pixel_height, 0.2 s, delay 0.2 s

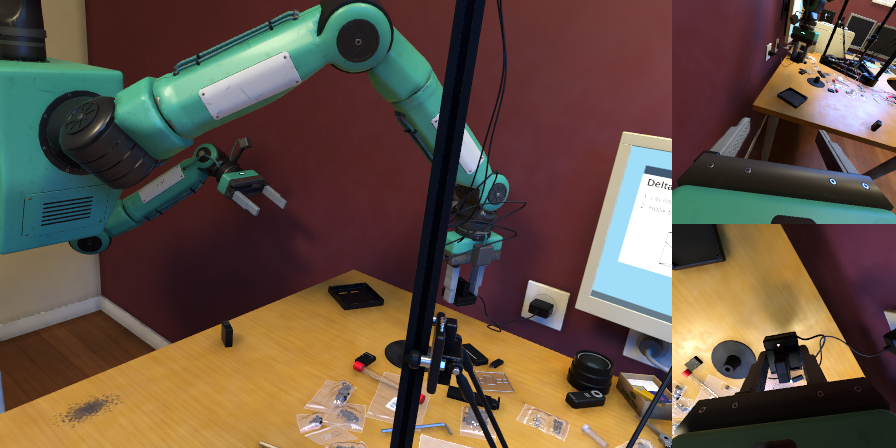R 275 420 910, -1 100 0, 90 1 43, 43. L -130 375 1223, 78 37 -51, -53 -5 -84, 95. Camera 509, 3 31 95, 100 -9 0

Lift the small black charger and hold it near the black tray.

R435279090500534500490 L297217123498495492495
